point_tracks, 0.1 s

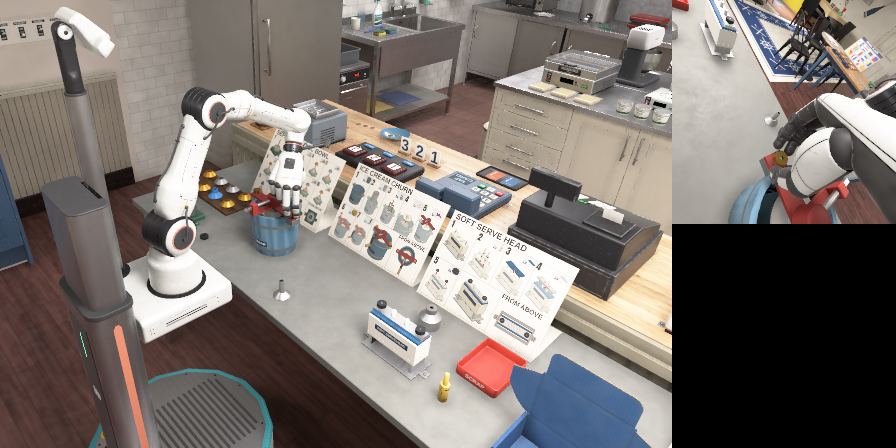R -143 -49 1840, -4 84 53, -14 52 -84, 27, tips 20 42 176, 34 91 178, 9 91 177, -14 61 80, -31 59 73. Base. Camera 1133, 4 -85 -53
0: (293.0, 177.3, 1.776)
1: (294.4, 205.2, 1.860)
2: (291.5, 212.1, 1.820)
3: (0.020, 0.042, 0.176)
4: (0.034, 0.091, 0.178)
5: (0.009, 0.091, 0.177)
6: (-0.014, 0.061, 0.080)
7: (-0.031, 0.059, 0.073)
base: (0.000, 0.000, 0.000)

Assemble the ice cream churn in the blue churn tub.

0: (292.5, 176.9, 1.776)
1: (290.5, 204.9, 1.858)
2: (294.7, 211.8, 1.820)
5: (0.009, 0.092, 0.178)
6: (-0.014, 0.058, 0.089)
7: (-0.030, 0.056, 0.081)
